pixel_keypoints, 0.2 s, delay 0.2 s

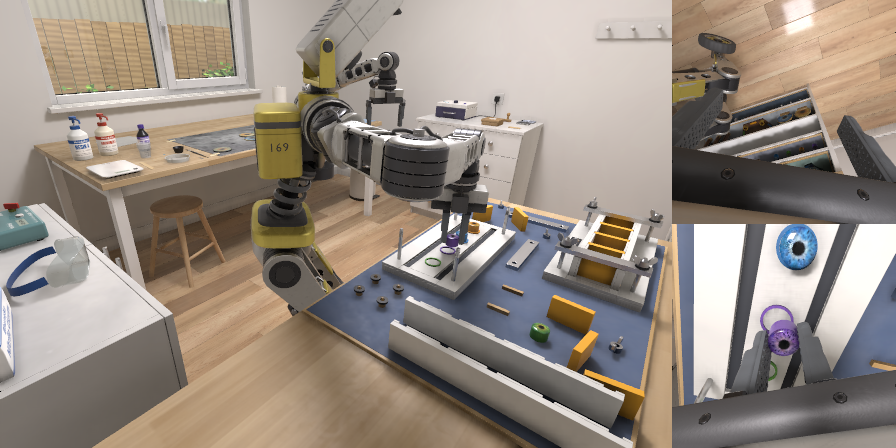R 262 30 846, 0 91 42, 97 10 -20, 26. L 177 -366 1377, -1 91 42, 96 -11 25, 110. Base. Camera 452, 1 -91 -42

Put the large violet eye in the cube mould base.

R618448512606522509616523515 L549298500
